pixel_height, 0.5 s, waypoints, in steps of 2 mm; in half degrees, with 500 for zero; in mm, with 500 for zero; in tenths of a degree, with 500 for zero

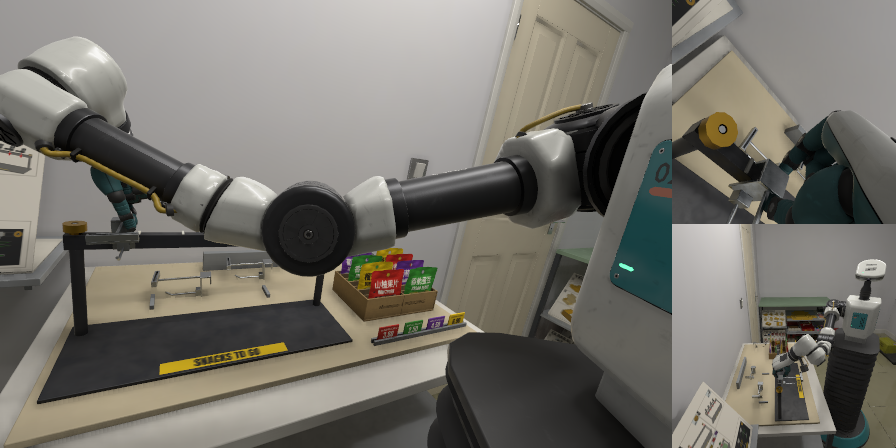R -313 160 486, 24 96 12, -46 0 89, 7, tips 15 32 124, 15 63 125, 6 45 62, -10 43 56, -22 42 51. Base. Camera 1230, 3 24 97, 99 -14 0

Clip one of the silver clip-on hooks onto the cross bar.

R130223532500500500493t504528488i505471487r500500500l501499501 B500500500
